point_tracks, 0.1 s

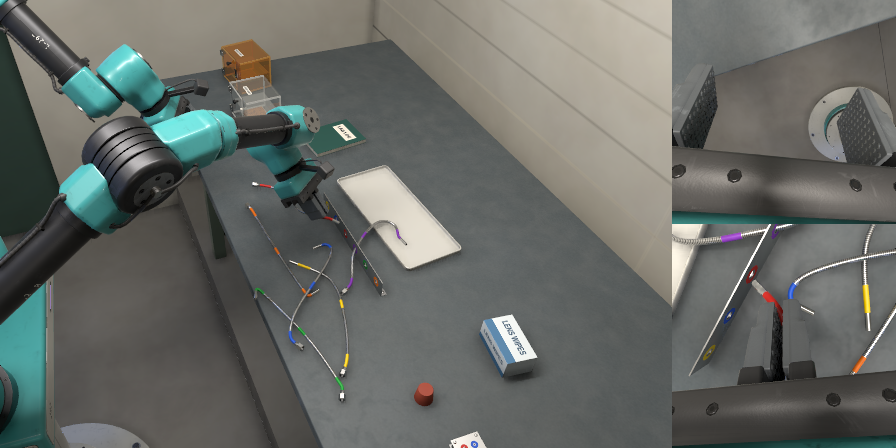R -39 -26 1286, 50 77 39, -43 61 -67, 4. L -313 -181 1283, 42 55 73, -6 81 -58, 94. Camera 953, 4 -73 -69
0: (286.6, 164.3, 1.239)
1: (319.2, 207.2, 1.294)
2: (314.0, 214.0, 1.278)
10: (149.6, 97.1, 1.196)
11: (180.5, 157.2, 1.250)
12: (191.4, 117.5, 1.316)

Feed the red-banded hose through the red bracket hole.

0: (290.5, 167.6, 1.258)
1: (319.0, 215.3, 1.298)
2: (312.8, 220.1, 1.287)
10: (149.7, 97.1, 1.196)
11: (180.5, 157.2, 1.250)
12: (191.4, 117.5, 1.316)
